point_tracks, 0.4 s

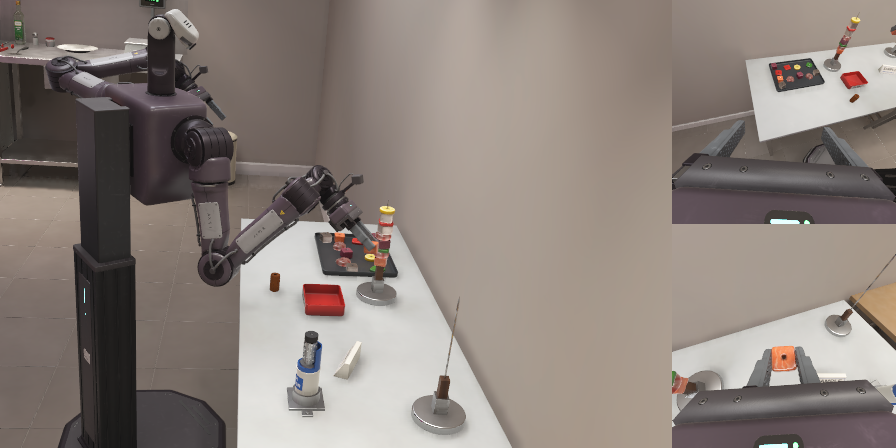R 89 50 1781, 66 76 -2, -24 19 -95, 32. L -402 -348 2349, 66 74 13, -21 34 -92, 110. Base. Camera 950, 10 -93 -37
0: (339.0, 206.8, 1.783)
1: (372.0, 240.4, 1.806)
2: (368.0, 244.8, 1.756)
10: (189.9, 91.4, 2.334)
11: (207.2, 123.1, 2.290)
12: (221.5, 115.0, 2.409)
base: (0.000, 0.000, 0.000)

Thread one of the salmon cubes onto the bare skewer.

0: (351.5, 211.3, 1.689)
1: (386.2, 247.3, 1.707)
2: (381.4, 252.0, 1.660)
10: (190.0, 91.4, 2.334)
11: (207.3, 123.1, 2.290)
12: (221.5, 115.0, 2.409)
